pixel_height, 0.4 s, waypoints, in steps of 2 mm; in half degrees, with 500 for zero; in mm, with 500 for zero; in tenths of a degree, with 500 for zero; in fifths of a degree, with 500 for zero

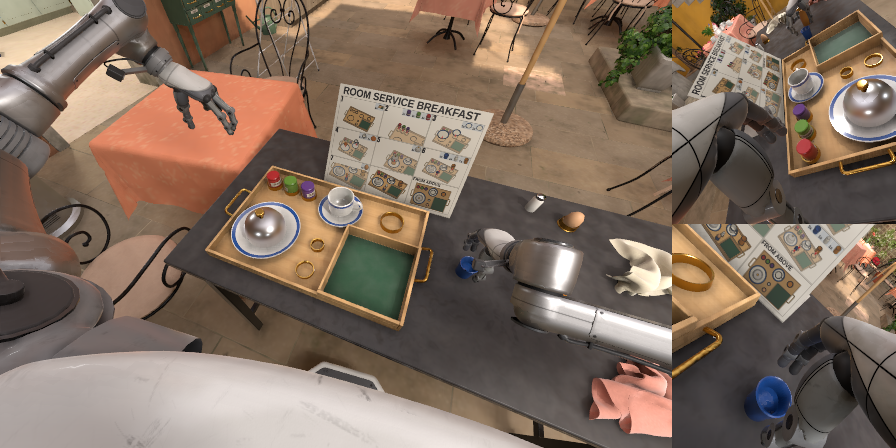R 341 578 296, 0 100 0, 18 0 98, 68, tips 12 8 134, 26 93 135, 7 93 135, -11 43 71. L -333 406 604, 0 100 0, -100 0 9, 95, tips 10 5 134, 26 -106 136, 6 -107 135, -11 -44 71. Base. Head 14 54. Camera 1458, 0 81 58, 100 0 0

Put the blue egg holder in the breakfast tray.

R468264431500500500501t500500500i500500500m500500500r500500500 L209126526500500500499t500500500i500499500m500500500r500500500 B500500500
